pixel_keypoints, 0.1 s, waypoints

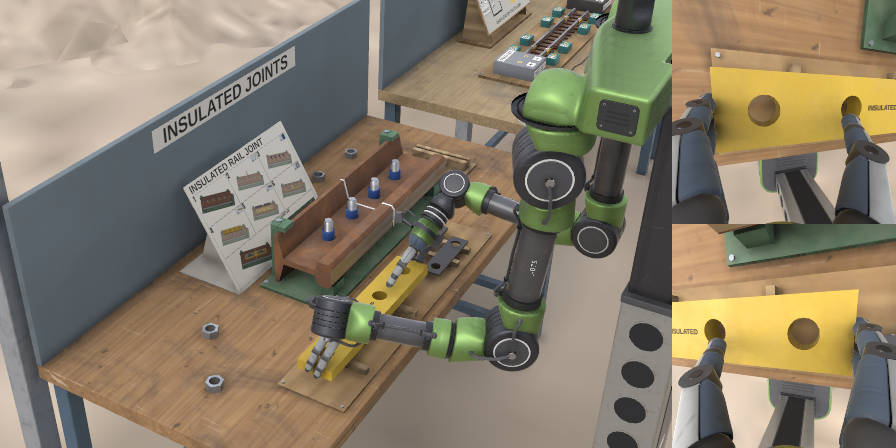R 162 115 2295, -40 79 45, 43 -27 86, 126, tips 0 -75 145, 12 78 145, -12 78 145. L -4 261 2060, -16 56 81, 56 -63 54, 126, tips 0 75 145, 12 -78 145, -12 -78 145. Base. Camera 1415, 0 -84 -54

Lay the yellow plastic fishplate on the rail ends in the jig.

R587497490554569491574544489t500500500i500464508m500462508 L508619495518627494481692497i500536508m500540508 B500500500
